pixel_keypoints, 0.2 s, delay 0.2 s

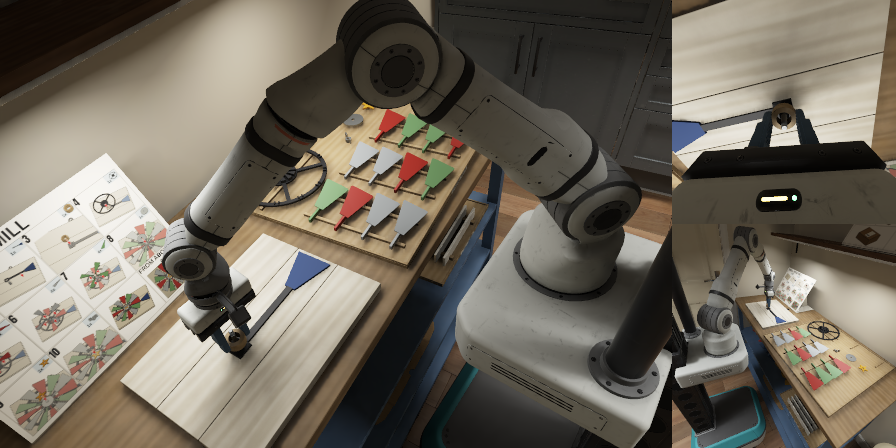R -176 194 819, 12 71 69, -67 57 -47, 32. Base. Camera 744, -13 -70 -70

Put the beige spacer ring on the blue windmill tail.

R378604504403661494394673513 B500500500
